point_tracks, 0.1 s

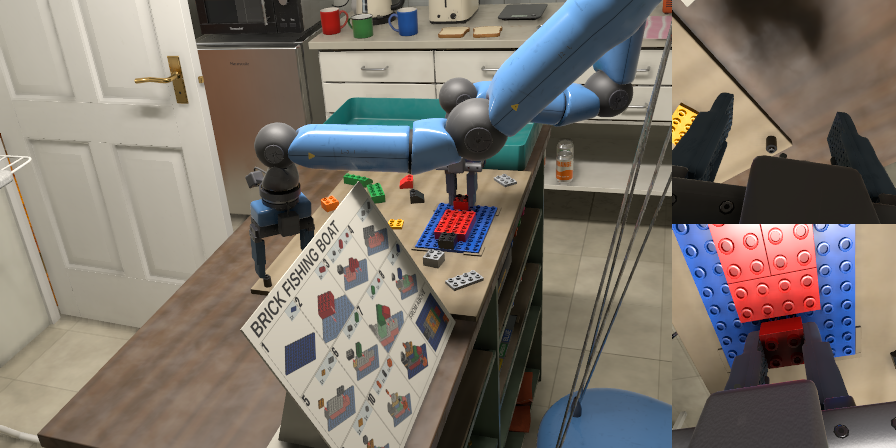R 266 -54 1632, 11 88 46, -93 -7 37, 31. L -92 69 1369, 1 88 47, -91 20 -35, 78. Base. Camera 1657, -11 -88 -46
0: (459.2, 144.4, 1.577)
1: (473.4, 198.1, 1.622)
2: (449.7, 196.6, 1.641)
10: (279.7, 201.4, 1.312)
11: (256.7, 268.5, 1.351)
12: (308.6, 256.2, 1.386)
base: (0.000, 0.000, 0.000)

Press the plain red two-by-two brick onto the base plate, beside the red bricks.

0: (459.8, 149.2, 1.581)
1: (466.4, 202.3, 1.632)
2: (457.1, 201.6, 1.639)
10: (279.7, 201.4, 1.312)
11: (256.7, 268.5, 1.351)
12: (308.5, 256.2, 1.386)
